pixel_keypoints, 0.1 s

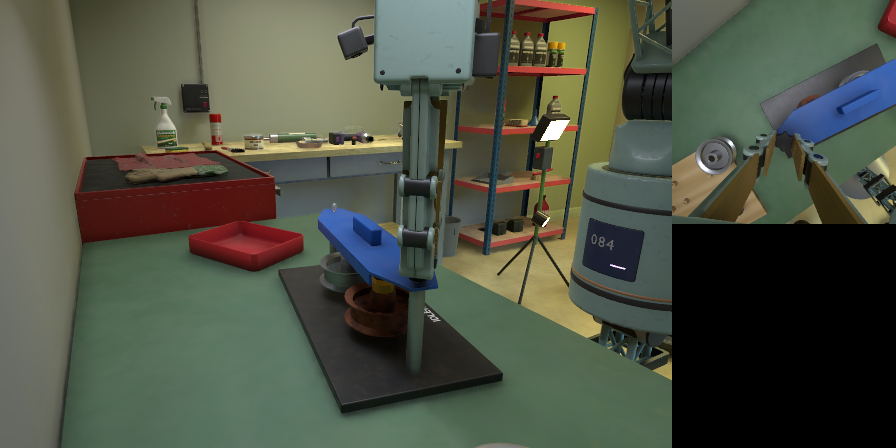R 88 25 468, 0 96 27, 32 -26 91, 31. Camera 314, 0 -96 -28

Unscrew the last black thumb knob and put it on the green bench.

R587360499586545506578524493
